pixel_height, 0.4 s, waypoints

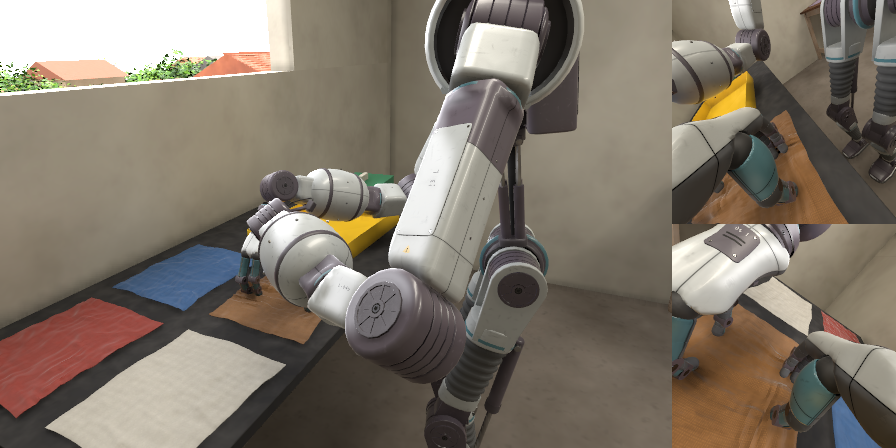R -198 544 1054, 0 100 0, -50 0 -86, 50, tips 21 22 153, 30 93 155, 6 93 155. L -61 545 974, 0 100 0, -50 0 -87, 51, tips 21 -22 153, 30 -94 155, 5 -94 154. Base. Camera 565, -1 35 94, 100 3 0

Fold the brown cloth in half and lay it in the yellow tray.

R263284017500500500492t500505500i500495500m500496500 L316298018500500500493t500495500i500504500m500504500 B500500500
